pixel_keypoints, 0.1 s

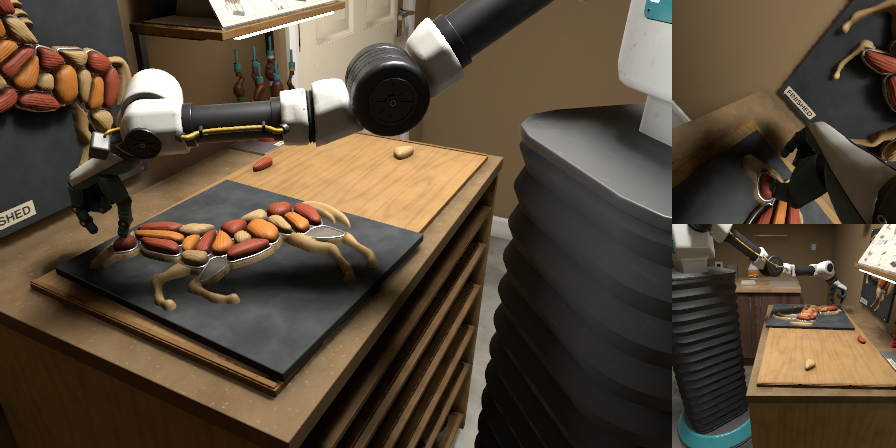R -348 5 851, 1 88 47, -97 -11 22, 22, tips 14 21 124, 15 71 125, 7 44 74, -10 40 66, -21 39 59. Base. Camera 471, -1 -88 -47

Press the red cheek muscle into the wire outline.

R259403507286514508265511507t501502500i500499500m500500500r500500500l500500500 B500500500
